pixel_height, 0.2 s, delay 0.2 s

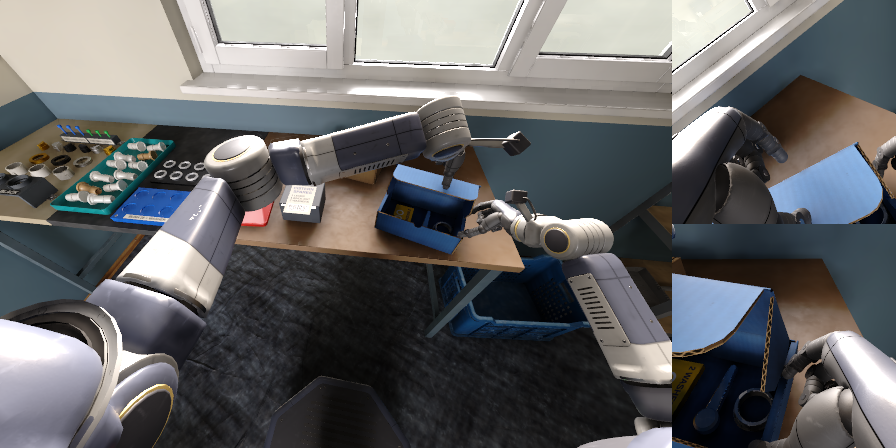R 345 488 409, -49 82 29, 48 -3 88, 43, tips 20 7 125, 16 87 125, 6 44 73, -10 41 64, -21 40 58. L 263 356 448, 24 96 11, -42 20 -89, 30, tips 15 -16 124, 15 -78 126, 6 -44 74, -10 -40 66, -22 -39 59. Base. Head 10 50. Camera 575, 0 77 64, 100 0 0

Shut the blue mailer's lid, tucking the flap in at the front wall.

R464225076497499500499t495500500i499498501m500500500r500500500l501500499 L444185194510500495501t500501500i500499500m500500500r500500499l500500500 B500500500 E500500
